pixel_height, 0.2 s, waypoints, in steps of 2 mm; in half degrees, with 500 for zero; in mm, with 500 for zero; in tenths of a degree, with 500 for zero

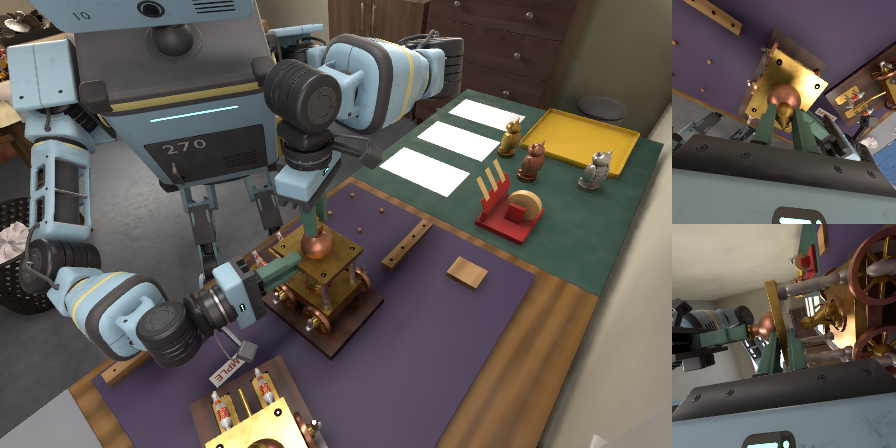R -85 466 383, 80 0 60, 0 100 0, 11. L -46 399 411, 0 100 0, -40 0 -92, 23. Base. Camera 1399, -2 70 71, 100 3 0

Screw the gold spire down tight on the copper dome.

R293263466500500500489 L314221500500553500477 B500500500
